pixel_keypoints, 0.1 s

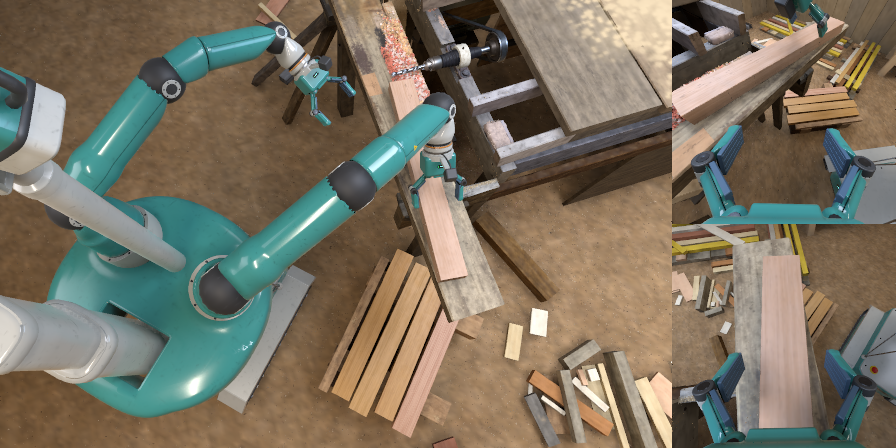R 248 -53 1052, 12 83 54, -98 17 -5, 96. L 13 -295 1112, 67 64 37, -59 77 -25, 96. Camera 1765, 0 -30 -95

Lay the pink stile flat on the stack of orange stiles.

R599410518620468517576481518 L472276500
